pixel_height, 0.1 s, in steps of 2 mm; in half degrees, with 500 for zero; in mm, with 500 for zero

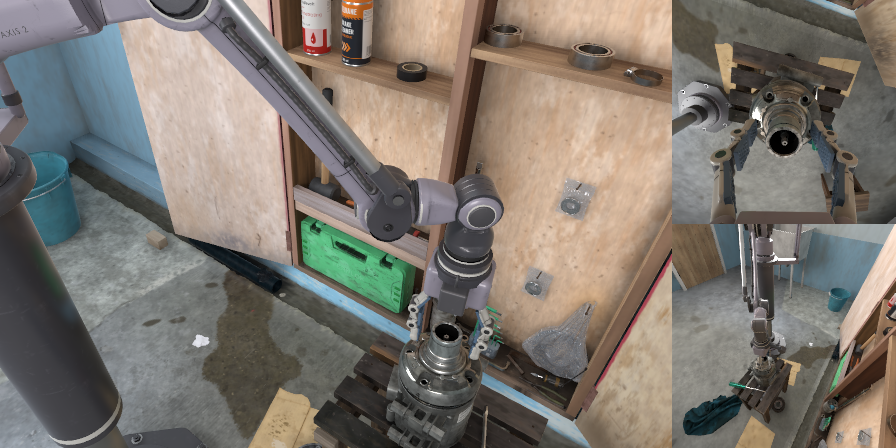R 152 556 436, -1 100 0, 92 1 -38, 71. Camera 1197, 0 63 78, 100 0 0

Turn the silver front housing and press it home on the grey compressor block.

R445338319503500499460
